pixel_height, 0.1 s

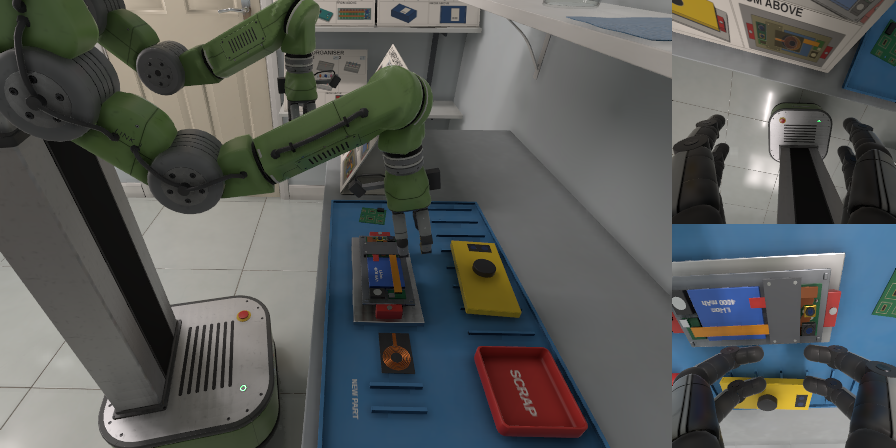R 136 402 494, 20 98 -1, 4 1 100, 39, tips 19 -27 131, 18 28 131, -18 28 130, -18 -27 131. L -78 340 815, 0 100 0, 20 0 -98, 126, tips 18 74 147, 18 -74 147, -18 -74 147, -18 74 147. Base. Camera 465, 0 59 80, 100 0 0

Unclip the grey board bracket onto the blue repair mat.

R410240060500498499501t500500500i500500500m500500500r500500500 L302135125500500500500 B500500500
